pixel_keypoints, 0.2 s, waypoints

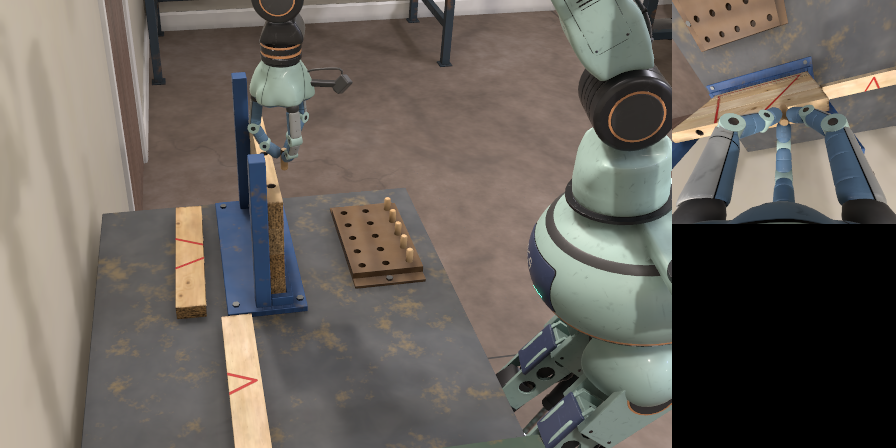R -80 -114 1282, -1 83 56, -57 46 -69, 7, tips 0 -11 145, 10 6 145, -10 5 145. Base. Camera 876, 1 -83 -56

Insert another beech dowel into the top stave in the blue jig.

R434285487441391486433398489t500509496i488493493m512493493 B500500500
